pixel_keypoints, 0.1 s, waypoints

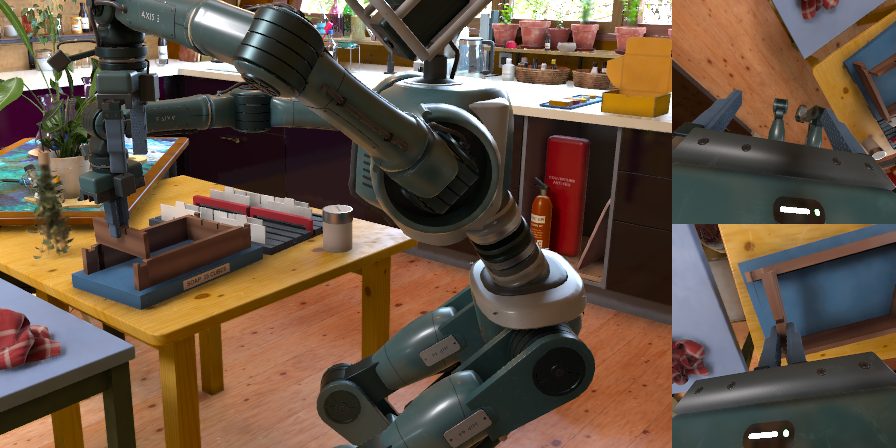R -403 10 1473, 3 92 40, 58 -34 74, 9. L -293 -99 1124, 0 96 29, 0 -29 96, 110. Base. Camera 564, 0 -96 -29

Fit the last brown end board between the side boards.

R275417500280510502288504498 L288268500 B500500500
